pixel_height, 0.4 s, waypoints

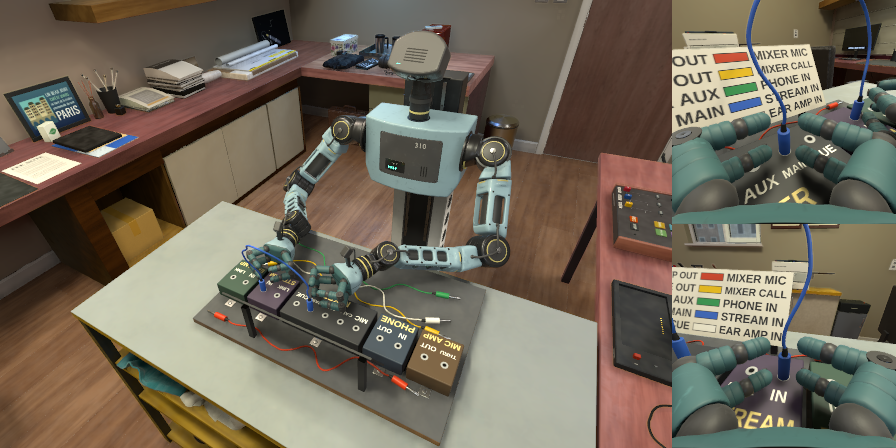R -216 675 668, -32 3 -95, -95 -5 32, 23, tips 19 -19 109, 19 19 109, -19 20 109, -19 -20 109. L -87 675 598, -84 7 -54, -54 5 84, 23, tips 19 20 109, 19 -20 109, -19 -20 109, -19 19 109. Base. Camera 777, -3 61 79, 100 4 0

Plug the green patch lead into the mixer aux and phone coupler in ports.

R271251124539475514499t500500500i500500500m500500500r500500500 L347274133522491454499t500500500i500500500m500500500r500500500 B500500500
